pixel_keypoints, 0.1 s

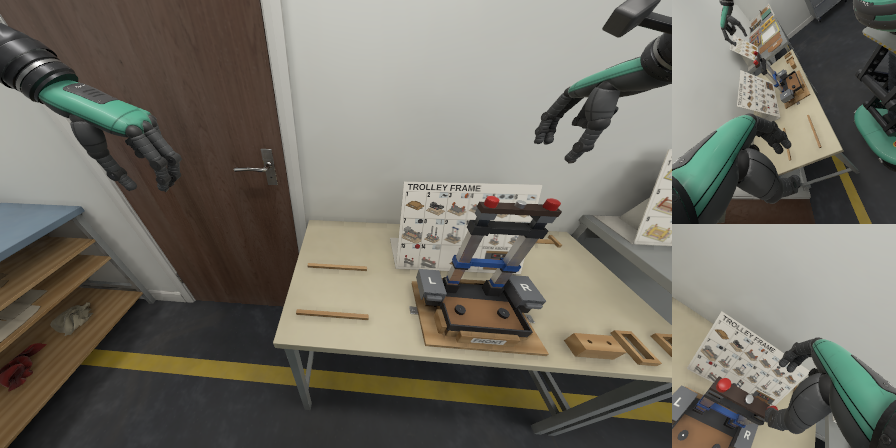R 392 -139 395, 2 74 67, 10 -67 74, 60, tips 15 9 124, 23 84 125, 7 84 125, -10 40 66, -21 39 60. L -299 -68 354, 1 78 62, -100 6 -6, 38, tips 15 -20 125, 24 -73 125, 7 -74 126, -10 -40 66, -21 -39 60. Base. Head 5 35. Camera 1375, -1 -79 -62

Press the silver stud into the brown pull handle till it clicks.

done
